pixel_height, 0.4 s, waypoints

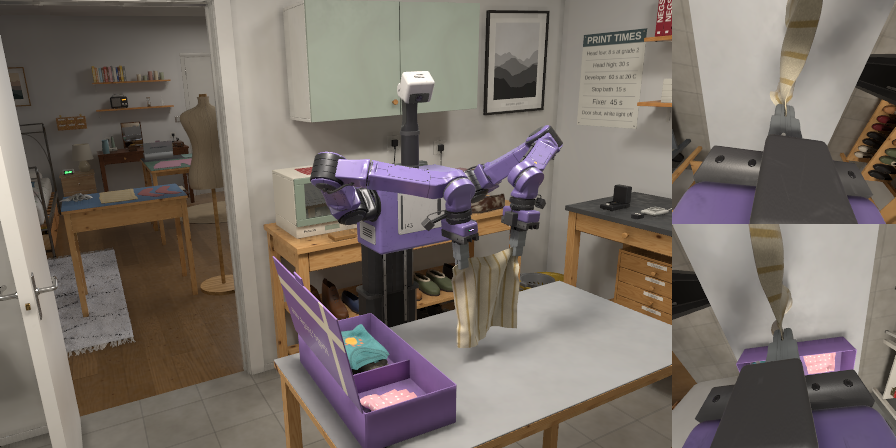R 314 495 1314, 9 99 4, 43 0 -90, 2. L 486 496 1394, -9 99 -5, -43 0 90, 2. Base. Camera 786, -1 27 96, 100 5 0

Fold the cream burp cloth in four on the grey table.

R455262282499500502498 L509250281504500493498 B500500500
